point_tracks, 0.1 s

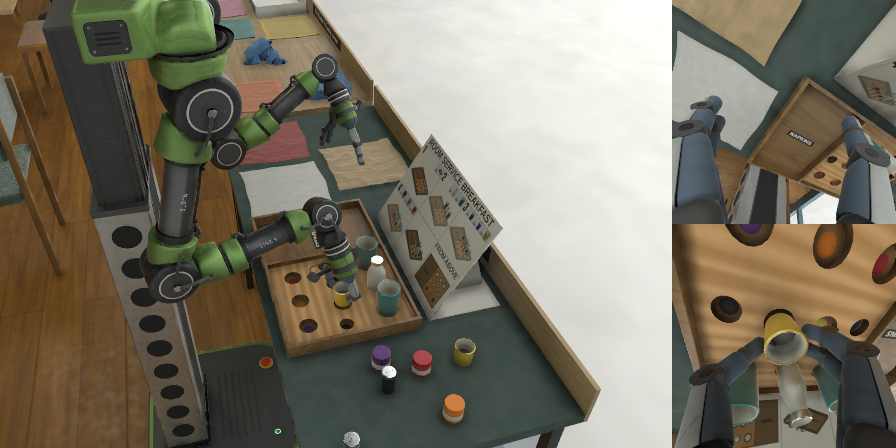R 17 160 1484, 4 61 79, -56 -64 52, 38, tips 0 -28 145, 12 27 147, -12 27 146. L 19 -213 1752, 0 78 63, 68 46 -57, 126, tips 0 75 145, 12 -74 147, -12 -74 147. Base. Camera 1135, -1 -77 -63
0: (340.4, 261.2, 1.389)
1: (348.8, 297.2, 1.469)
2: (335.4, 280.5, 1.499)
3: (0.000, -0.028, 0.145)
4: (0.012, 0.027, 0.147)
5: (-0.012, 0.027, 0.146)
10: (341.8, 111.4, 1.676)
11: (359.6, 158.9, 1.710)
12: (324.7, 138.9, 1.793)
13: (0.000, 0.075, 0.145)
14: (0.012, -0.074, 0.147)
15: (-0.012, -0.074, 0.147)
base: (0.000, 0.000, 0.000)

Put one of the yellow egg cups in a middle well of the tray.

0: (340.2, 263.3, 1.393)
1: (346.9, 296.9, 1.477)
2: (336.9, 284.5, 1.499)
3: (0.000, -0.020, 0.142)
4: (0.012, 0.020, 0.144)
5: (-0.012, 0.020, 0.145)
10: (341.8, 111.4, 1.676)
11: (359.6, 158.9, 1.710)
12: (324.6, 138.9, 1.793)
